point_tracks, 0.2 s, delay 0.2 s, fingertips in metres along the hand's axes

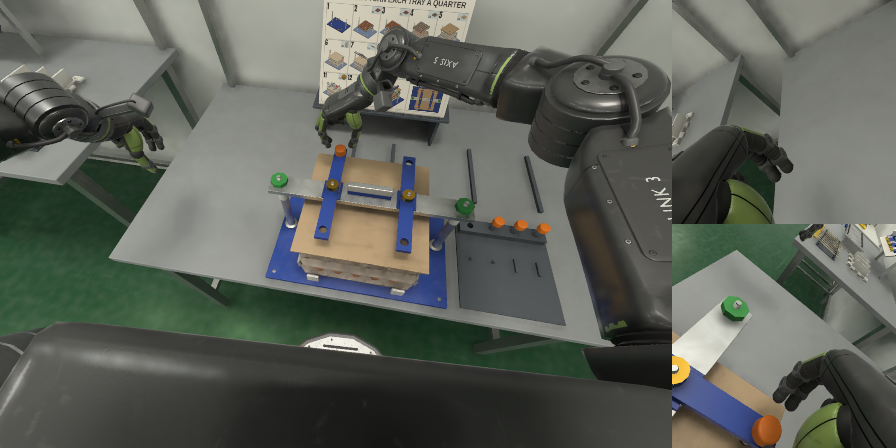R 9 -195 624, 1 52 85, -98 -14 10, 39, tips 15 19 125, 23 73 126, 6 74 126, -10 40 62, -21 40 57. L -395 -148 570, -1 50 87, 24 84 -48, 51, tips 15 -14 124, 24 -80 125, 6 -80 125, -10 -40 66, -21 -39 60. Base. Camera 1413, 0 -51 -86
0: (338.8, 93.1, 0.521)
1: (351.1, 142.2, 0.621)
2: (326.5, 139.4, 0.627)
3 thumb: (0.015, 0.019, 0.125)
4 index: (0.023, 0.073, 0.126)
5 middle: (0.006, 0.074, 0.126)
6 ring: (-0.010, 0.040, 0.062)
7 little: (-0.021, 0.040, 0.057)
10: (112.4, 105.8, 0.466)
11: (150.9, 167.0, 0.553)
12: (154.2, 143.5, 0.587)
13 thumb: (0.015, -0.014, 0.124)
14 index: (0.024, -0.080, 0.125)
15 middle: (0.006, -0.080, 0.125)
16 ring: (-0.010, -0.040, 0.066)
17 little: (-0.021, -0.039, 0.060)
base: (0.000, 0.000, 0.000)

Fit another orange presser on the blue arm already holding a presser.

0: (377.3, 80.0, 0.482)
1: (383.7, 135.2, 0.581)
2: (357.6, 131.2, 0.588)
4 index: (0.023, 0.074, 0.126)
5 middle: (0.006, 0.073, 0.125)
6 ring: (-0.010, 0.040, 0.065)
7 little: (-0.021, 0.039, 0.059)
10: (112.2, 105.8, 0.466)
11: (150.8, 167.0, 0.552)
12: (154.1, 143.5, 0.587)
17 little: (-0.021, -0.039, 0.059)
